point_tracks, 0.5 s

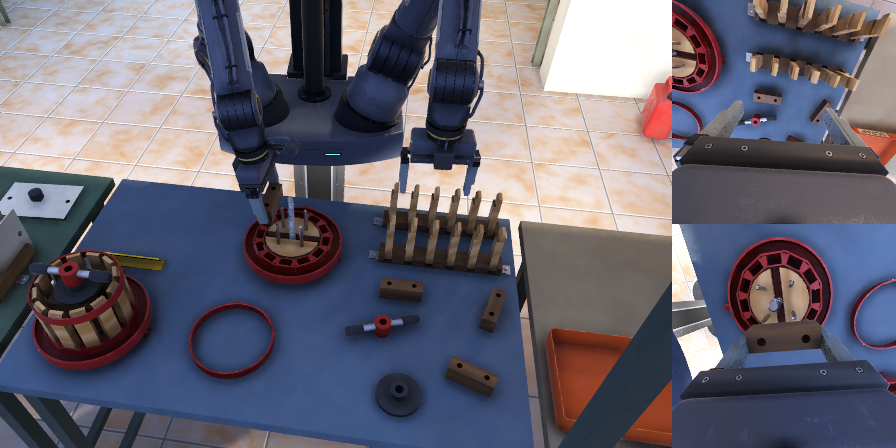R -140 -46 1146, 16 72 68, -19 70 -69, 87. L 189 -71 1045, 0 71 71, 100 4 -3, 110. Base. Camera 931, 0 -71 -70
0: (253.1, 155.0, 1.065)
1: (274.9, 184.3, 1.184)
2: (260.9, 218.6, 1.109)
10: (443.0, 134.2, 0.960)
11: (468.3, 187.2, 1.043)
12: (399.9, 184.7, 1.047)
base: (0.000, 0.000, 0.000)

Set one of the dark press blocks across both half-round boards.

0: (259.9, 159.8, 1.076)
1: (279.3, 189.3, 1.192)
2: (269.0, 220.7, 1.124)
10: (443.0, 134.3, 0.960)
11: (468.3, 187.3, 1.042)
12: (399.9, 184.9, 1.047)
